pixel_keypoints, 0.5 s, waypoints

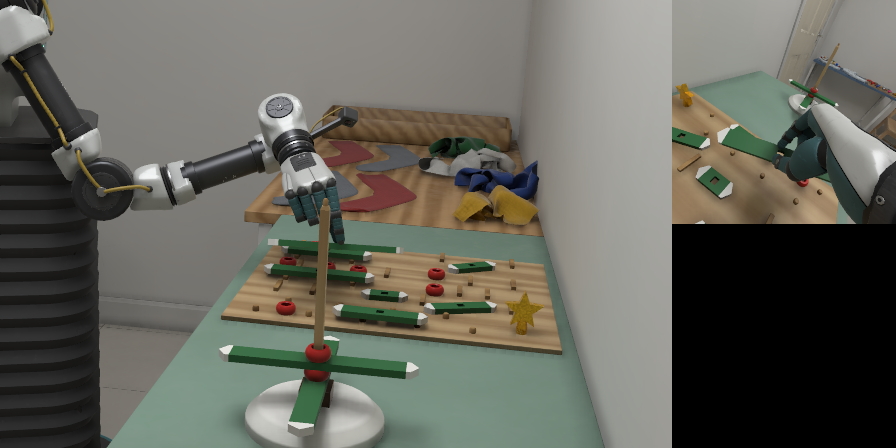R 2 17 1403, 32 95 4, 11 0 -99, 2, tips 15 34 124, 16 58 125, 6 45 63, -10 42 57, -22 41 52. Base. Camera 513, 5 -96 -27

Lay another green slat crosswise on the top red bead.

R492333445516446469523448475t501507498i501494498m500500500r500500500l500500501 B500500500
